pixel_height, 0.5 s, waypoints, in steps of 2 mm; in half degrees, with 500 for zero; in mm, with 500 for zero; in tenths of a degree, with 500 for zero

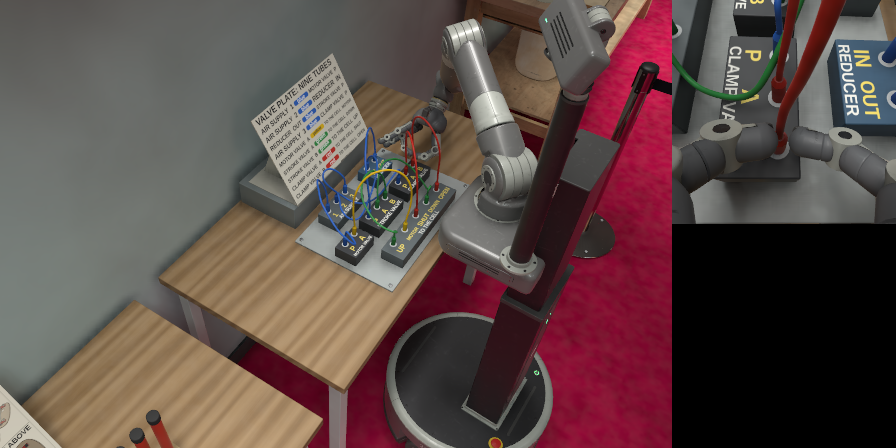R 260 1416 1592, -44 65 -62, -82 0 58, 7, tips 0 -17 158, 30 115 166, 0 14 159, -30 116 164. Base. Camera 2344, 0 74 67, 100 0 0

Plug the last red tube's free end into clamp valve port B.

R411156464500500500510t500495500i500507494m500506501r500508493 B500500500
